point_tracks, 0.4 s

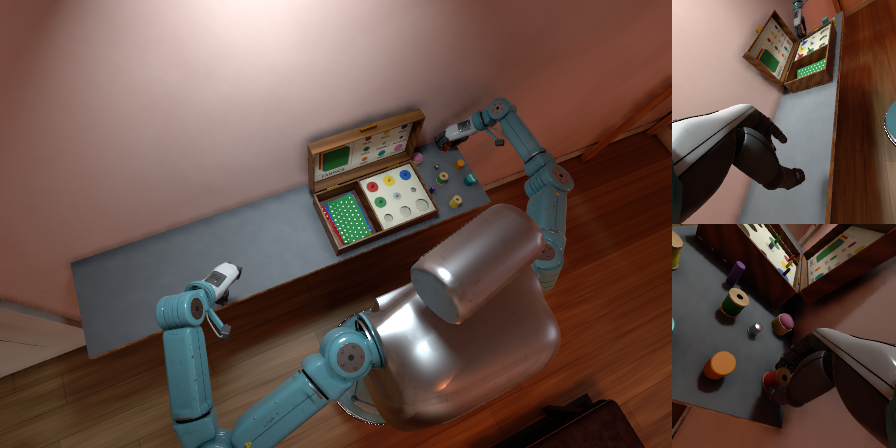R 390 -278 1355, -10 25 96, -99 8 -13, 25, tips 15 26 125, 21 66 126, 4 66 126. L -259 156 946, -10 38 92, -37 84 -39, 30, tips 15 -16 124, 15 -78 125, 6 -43 74. Base. Camera 1136, 9 -38 -92
0: (460.0, 127.6, 1.240)
1: (451.9, 143.8, 1.358)
2: (439.7, 144.5, 1.352)
3: (0.015, 0.026, 0.125)
4: (0.021, 0.066, 0.126)
5: (0.004, 0.066, 0.126)
10: (221.2, 274.1, 0.835)
11: (224.8, 296.0, 0.936)
12: (234.6, 277.4, 0.956)
13: (0.015, -0.016, 0.124)
14: (0.015, -0.078, 0.125)
15: (0.006, -0.043, 0.074)
base: (0.000, 0.000, 0.000)

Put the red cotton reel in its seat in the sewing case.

0: (460.0, 127.6, 1.240)
1: (449.6, 144.0, 1.357)
2: (442.1, 144.4, 1.354)
3: (0.016, 0.039, 0.121)
4: (0.020, 0.058, 0.123)
5: (0.004, 0.061, 0.124)
10: (221.1, 274.2, 0.835)
11: (224.7, 296.0, 0.936)
12: (234.5, 277.6, 0.955)
15: (0.006, -0.044, 0.074)
